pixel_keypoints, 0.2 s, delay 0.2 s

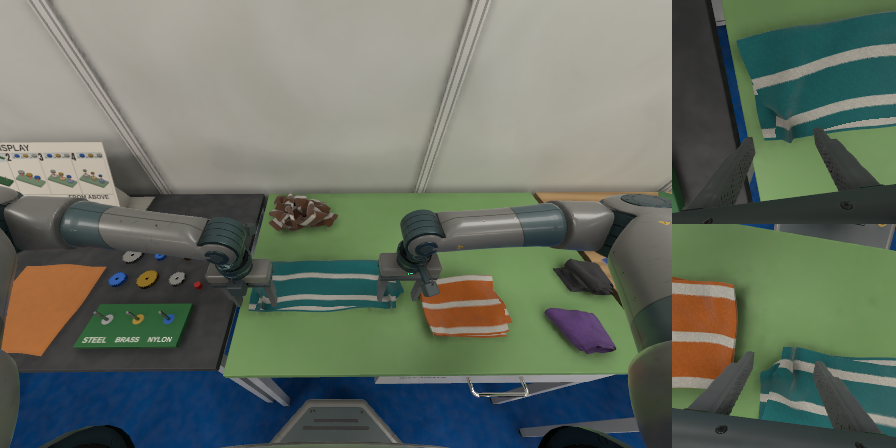R 162 190 661, 0 67 74, -100 1 -1, 80. L -208 201 652, 0 66 75, 100 -1 1, 80. Base. Head 0 48. Camera 1467, 0 -67 -75

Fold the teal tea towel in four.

R561549494571587495534588495 L417570474447605477408606477 B500500500
